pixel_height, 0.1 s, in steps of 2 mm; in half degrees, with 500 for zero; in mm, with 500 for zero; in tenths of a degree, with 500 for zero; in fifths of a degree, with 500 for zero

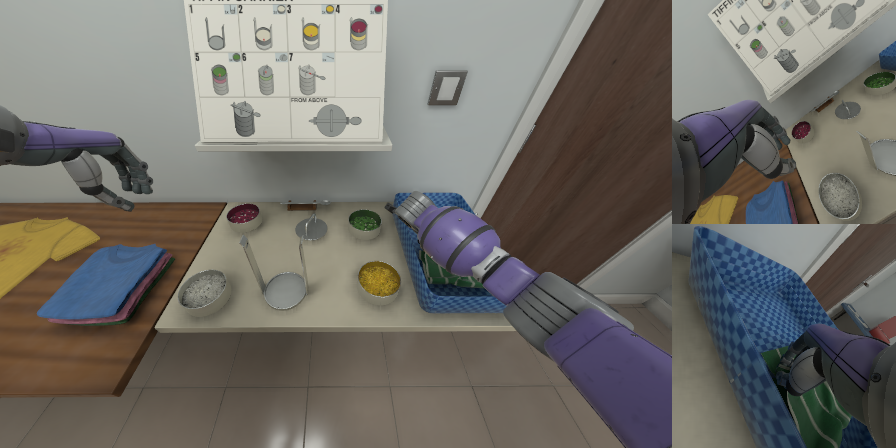R 277 513 458, 8 99 -7, 84 -3 55, 0, tips 17 45 120, 21 59 124, 4 57 123, -13 57 122. L -328 209 302, 1 99 14, -8 14 -99, 24, tips 15 -27 124, 21 -66 125, 4 -66 125, -13 -67 122. Base. Head 0 42. Camera 1332, 0 67 74, 100 0 0

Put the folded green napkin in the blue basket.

R425249407499500500504t499494502i500498500m500502501r500499500 L133194561t500500500i500500500 B500500500
